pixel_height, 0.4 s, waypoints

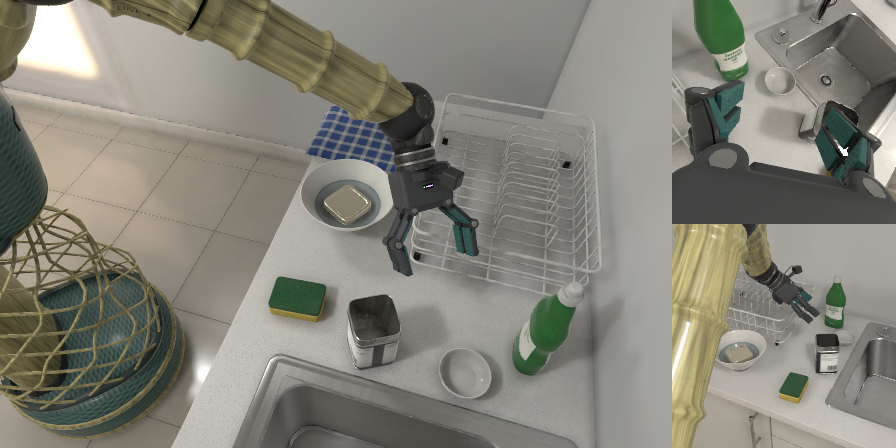R 151 615 422, 22 72 -66, -94 -1 -33, 99. Camera 782, -1 78 63, 100 1 0

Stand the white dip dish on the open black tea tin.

R462319110494516497509
